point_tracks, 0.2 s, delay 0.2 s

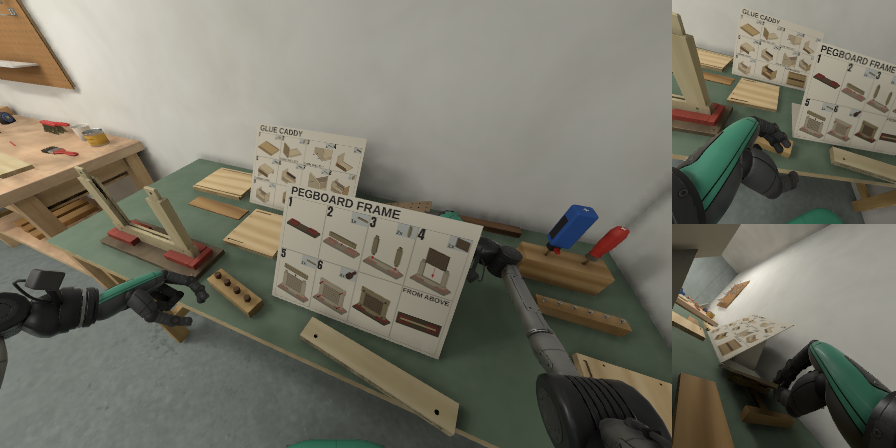R 255 9 709, -53 3 85, -38 -90 -21, 0, tips 15 33 123, 22 47 124, 6 50 124, -10 41 58, -21 41 52. L -275 161 451, 74 56 36, -6 59 -81, 36, tips 15 -21 124, 24 -72 125, 6 -72 125, -10 -40 66, -21 -39 59. Base. Head 0 39. Camera 558, 0 -75 -66
0: (458.2, 225.5, 0.607)
1: (420.6, 229.2, 0.711)
2: (418.6, 223.1, 0.707)
3: (0.015, 0.033, 0.123)
4: (0.022, 0.047, 0.124)
5: (0.006, 0.050, 0.124)
6: (-0.010, 0.041, 0.058)
7: (-0.021, 0.041, 0.052)
10: (125.3, 276.6, 0.408)
11: (183.4, 320.2, 0.428)
12: (199.5, 294.5, 0.474)
13: (0.015, -0.021, 0.124)
14: (0.024, -0.072, 0.125)
15: (0.006, -0.072, 0.125)
16: (-0.010, -0.040, 0.066)
17: (-0.021, -0.039, 0.059)
base: (0.000, 0.000, 0.000)
head: (0.002, 0.680)

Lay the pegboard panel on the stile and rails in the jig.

0: (459.6, 214.9, 0.593)
1: (421.1, 220.5, 0.697)
2: (419.0, 214.3, 0.693)
3: (0.020, 0.068, 0.106)
4: (0.018, 0.029, 0.115)
5: (0.004, 0.034, 0.114)
6: (-0.011, 0.042, 0.056)
10: (125.4, 276.6, 0.408)
11: (183.5, 320.2, 0.428)
12: (199.5, 294.5, 0.474)
17: (-0.021, -0.039, 0.060)
base: (0.000, 0.000, 0.001)
head: (0.003, 0.680)
